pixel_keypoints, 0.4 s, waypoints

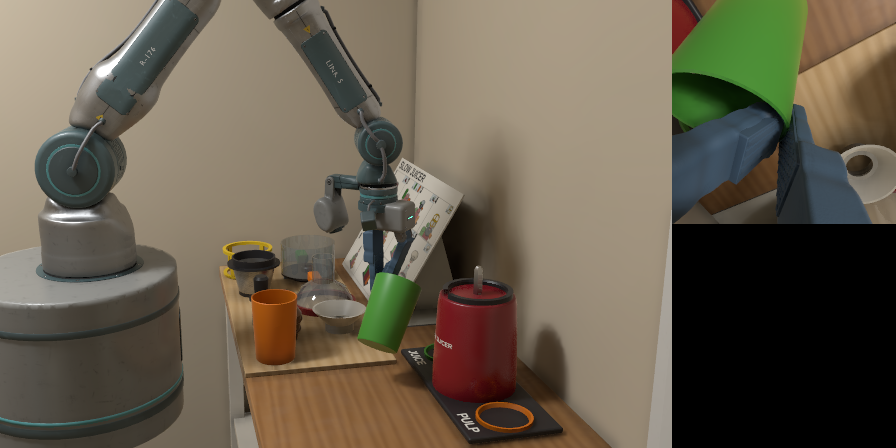R 76 103 1406, 3 97 25, -84 -12 54, 2. Camera 610, 0 -97 -25

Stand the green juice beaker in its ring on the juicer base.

R555488514576568538568566537
